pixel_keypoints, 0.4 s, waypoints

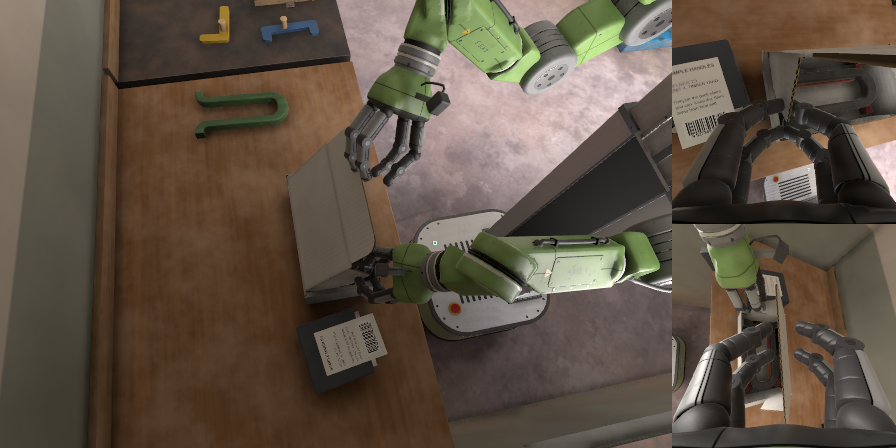R 57 -82 598, -34 87 35, -84 -11 -53, 24, tips 18 -20 147, 18 20 147, -18 19 147, -18 -19 147. L 58 96 700, -58 16 80, 3 -98 22, 0, tips 18 7 145, 18 -6 144, -18 -5 145, -18 5 145. Base. Camera 803, 3 -38 -93

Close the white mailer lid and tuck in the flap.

R572324499553443495530436484t501501500i500500500m500500500r500499501 L580573505531571505531587505t500476485i501528484m500531479r500469479
